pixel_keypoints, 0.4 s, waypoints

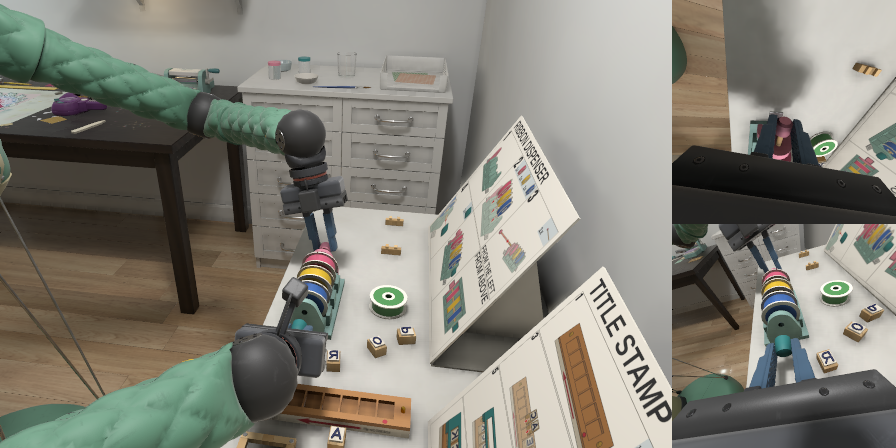R -57 159 739, 13 -1 99, 99 9 -13, 21. L -21 40 948, 20 95 25, 96 -14 -24, 20. Base. Camera 549, 1 -87 -49

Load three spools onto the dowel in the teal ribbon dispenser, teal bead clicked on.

R440693500451659499470662501 L456449504493528494480537495 B500500500
